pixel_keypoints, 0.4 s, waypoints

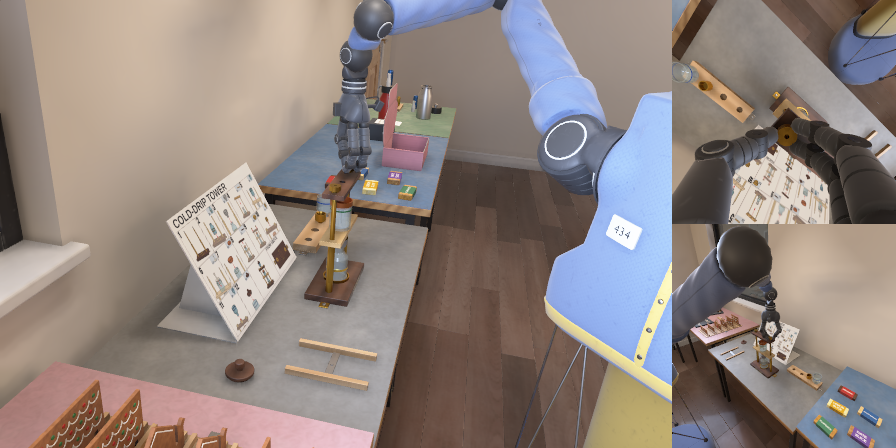R 33 -155 1435, -5 92 40, 40 39 -83, 14, tips 0 -18 176, 15 19 178, -15 18 178. Base. Camera 744, 6 -91 -40

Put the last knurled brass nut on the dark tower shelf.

R516337500514405497512409505t500512495i500491497m500489496 B500500500
